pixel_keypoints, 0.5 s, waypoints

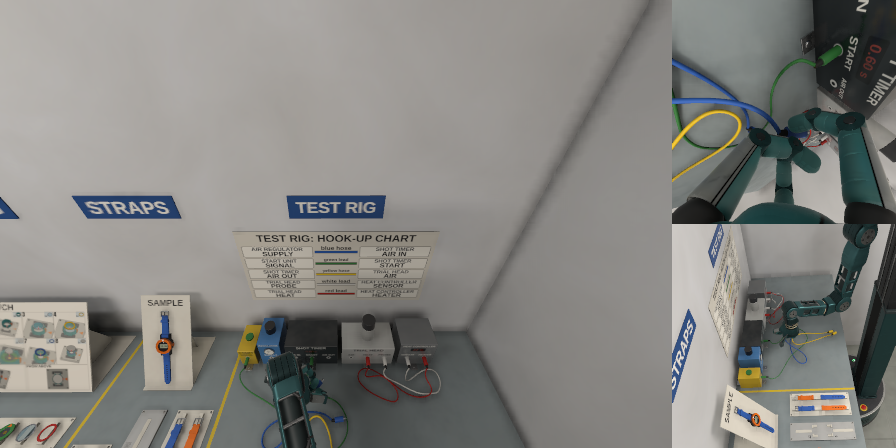R -60 504 684, 48 48 73, 65 -75 7, 22, tips 0 30 106, 12 7 137, -12 7 136. Base. Head 0 33. Camera 1668, 0 -84 -55

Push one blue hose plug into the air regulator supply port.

R426756489444744518447729525t500500500i486493490m513492491 B500500500
